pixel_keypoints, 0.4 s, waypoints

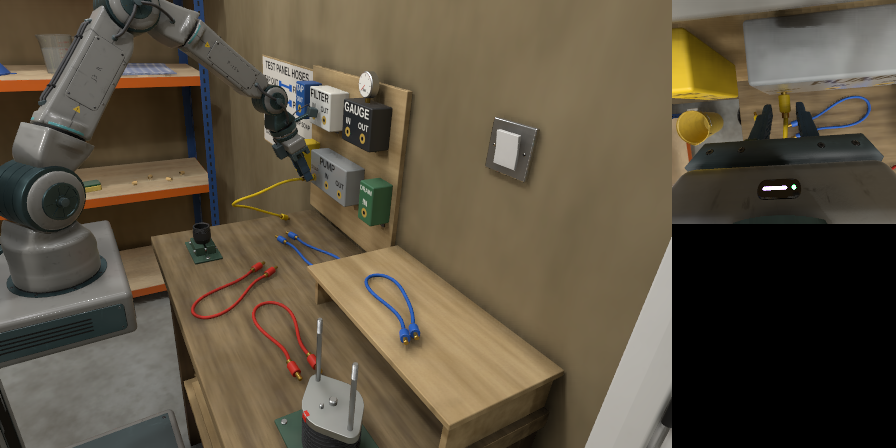R -85 -136 1216, 34 74 58, 47 40 -78, 33. Camera 582, 5 -90 -43

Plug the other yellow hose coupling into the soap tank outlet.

R431343520446403507456404508
